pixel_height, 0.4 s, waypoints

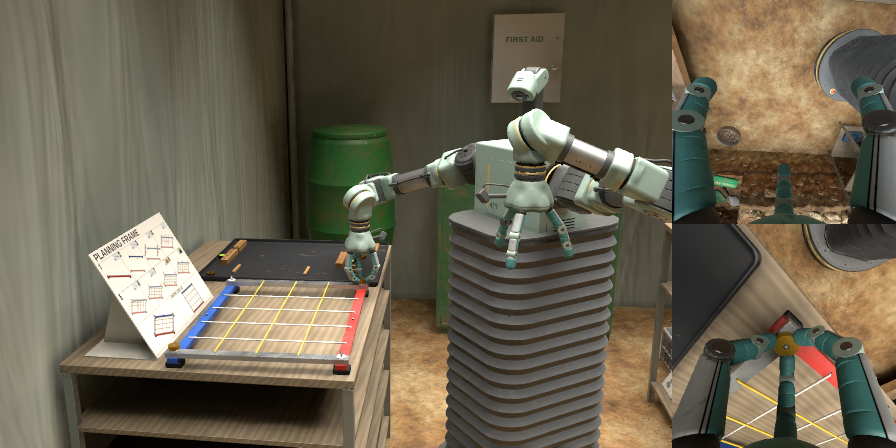R 60 687 1961, 0 100 0, 13 0 -99, 20, tips 0 -17 145, 19 8 145, -11 11 144. L 372 416 1327, 0 100 0, -43 0 90, 142, tips 0 82 147, 71 -41 147, -71 -41 147. Base. Camera 743, 0 26 97, 100 2 0

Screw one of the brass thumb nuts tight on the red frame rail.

R360277057500535500485t500522487i463488474m525481479 L525251327500500500500 B500500500
